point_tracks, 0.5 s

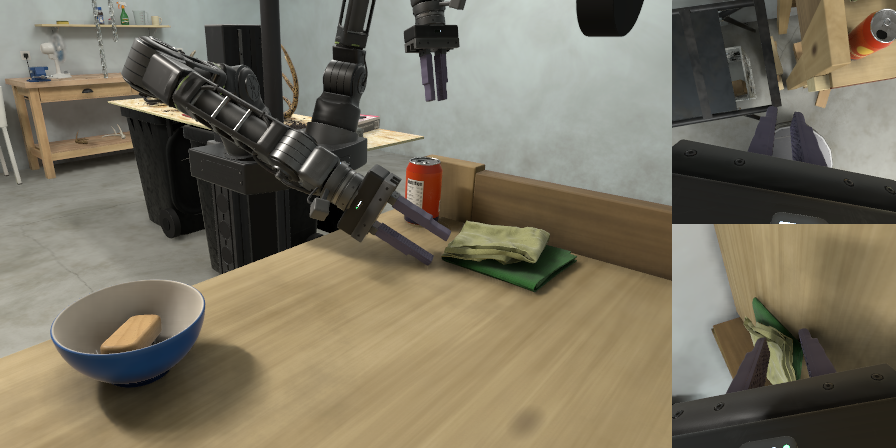R 151 32 775, 83 54 -11, -44 77 46, 39. L 220 -283 1097, 11 99 12, -92 15 -37, 20. Camera 339, 0 -93 -36
0: (367.6, 202.1, 0.787)
1: (442.8, 229.1, 0.761)
2: (422.4, 257.7, 0.788)
10: (430.5, 37.9, 1.082)
11: (427.5, 94.6, 1.090)
12: (442.7, 93.7, 1.104)

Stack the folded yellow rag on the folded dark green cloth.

0: (382.5, 203.8, 0.775)
1: (459.5, 231.2, 0.749)
2: (438.1, 260.4, 0.776)
10: (431.0, 38.0, 1.082)
11: (428.0, 94.8, 1.089)
12: (443.1, 93.9, 1.104)
